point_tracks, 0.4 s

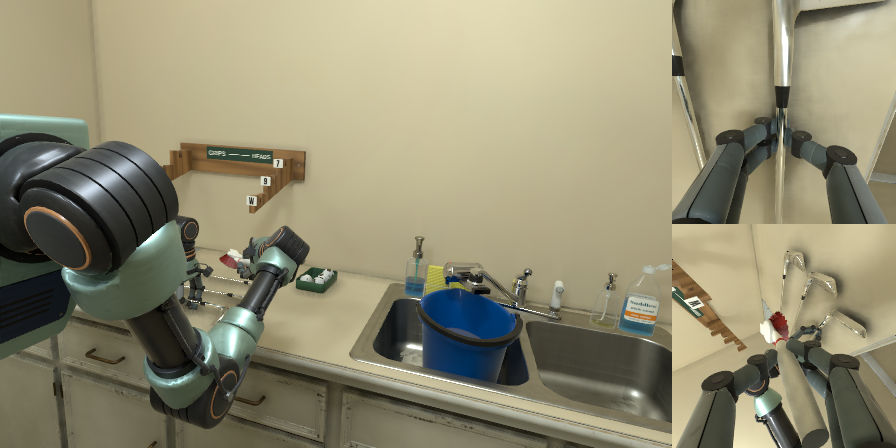R -226 95 1004, -54 20 82, -9 95 -29, 6, tips 0 -14 145, 12 10 146, -12 9 146. L -418 233 1148, -1 94 34, -33 31 -89, 0, tips 0 3 141, 12 -2 144, -12 -2 144. Base. Camera 510, 6 -98 -21
0: (264.0, 254.5, 0.906)
1: (245.9, 255.6, 1.007)
2: (244.4, 265.8, 1.000)
3: (0.000, -0.014, 0.145)
4: (0.012, 0.010, 0.146)
5: (-0.012, 0.009, 0.146)
10: (184.8, 266.2, 1.108)
11: (187.4, 305.6, 1.140)
12: (192.0, 302.2, 1.157)
13: (0.000, 0.003, 0.141)
14: (0.012, -0.002, 0.144)
15: (-0.012, -0.002, 0.144)
base: (0.000, 0.000, 0.000)

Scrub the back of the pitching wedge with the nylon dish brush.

0: (264.0, 261.0, 0.901)
1: (245.6, 259.9, 1.002)
2: (243.8, 267.7, 0.997)
3: (0.000, 0.009, 0.133)
4: (0.012, -0.012, 0.134)
5: (-0.012, -0.009, 0.137)
10: (184.7, 266.0, 1.107)
11: (187.4, 305.5, 1.139)
12: (191.9, 302.0, 1.157)
13: (0.000, -0.013, 0.132)
14: (0.012, 0.010, 0.137)
15: (-0.012, 0.012, 0.137)
